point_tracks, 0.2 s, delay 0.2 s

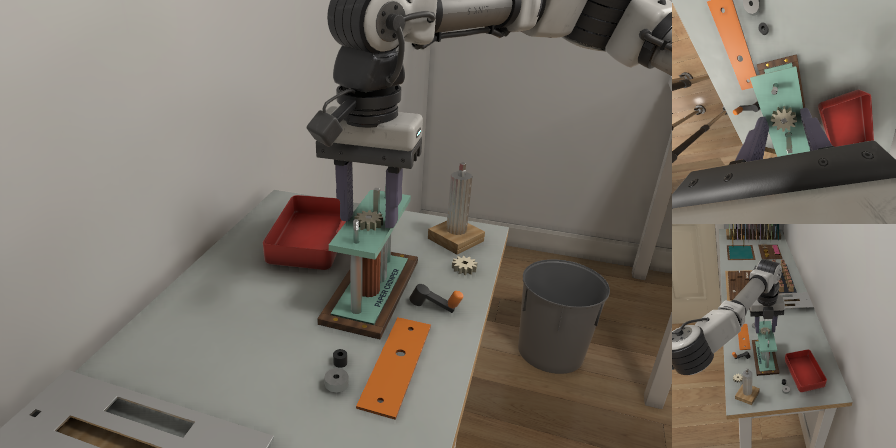R 40 -14 681, 3 87 49, -93 -15 33, 46. Base. Camera 451, -2 -87 -49
0: (367.8, 115.0, 0.623)
1: (394.3, 215.5, 0.671)
2: (342.3, 207.5, 0.692)
base: (0.000, 0.000, 0.000)

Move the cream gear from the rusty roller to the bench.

0: (368.6, 116.0, 0.623)
1: (376.1, 213.6, 0.679)
2: (359.9, 211.1, 0.685)
